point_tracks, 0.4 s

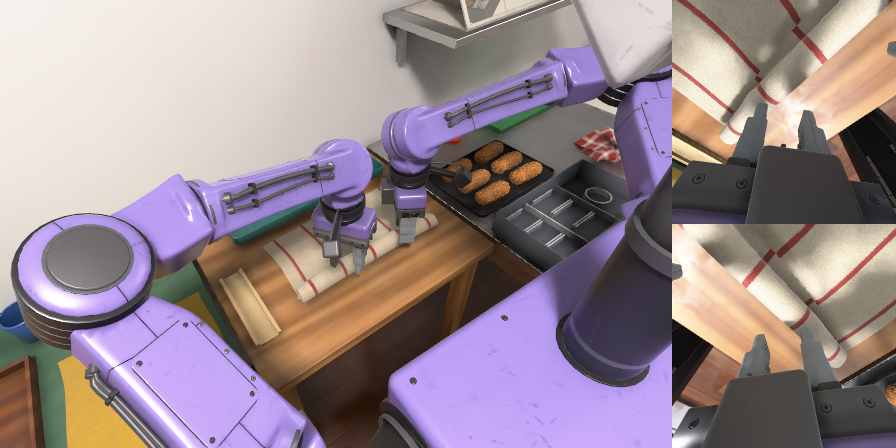R 132 8 740, 7 70 71, 0 -71 70, 36. L 21 67 694, 7 70 71, 92 22 -31, 36. Base. Camera 1399, -7 -70 -71
0: (407.5, 178.4, 0.655)
1: (405.5, 238.1, 0.721)
2: (402.0, 217.1, 0.760)
10: (342.7, 211.7, 0.610)
11: (361.1, 264.0, 0.686)
12: (332.2, 256.1, 0.703)
base: (0.000, 0.000, 0.000)

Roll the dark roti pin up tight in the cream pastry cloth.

0: (407.2, 184.9, 0.665)
1: (405.3, 243.3, 0.730)
2: (401.8, 222.4, 0.770)
10: (343.9, 218.5, 0.619)
11: (362.0, 269.3, 0.695)
12: (333.4, 261.5, 0.712)
